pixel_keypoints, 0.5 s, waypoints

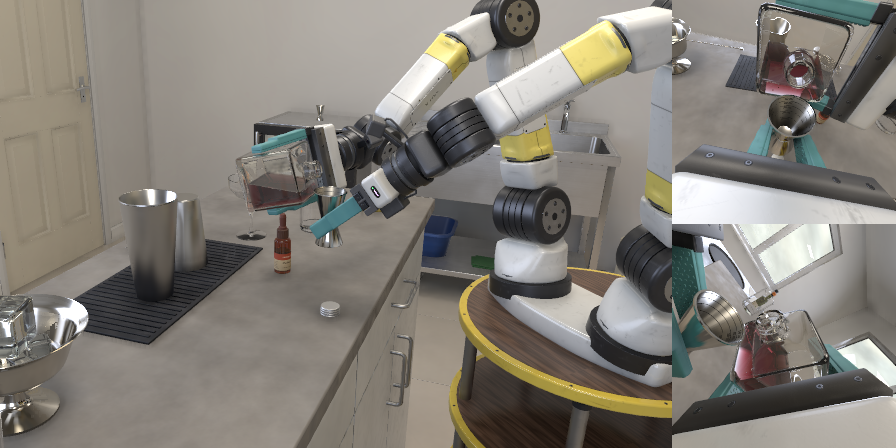R -103 -70 945, -67 33 -66, -22 -94 -25, 88. L -17 2 963, -73 49 48, 39 -29 87, 32. Camera 476, 4 -94 -33

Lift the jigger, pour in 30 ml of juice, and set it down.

R488404501441473500431383500 L546442500494494496483505504
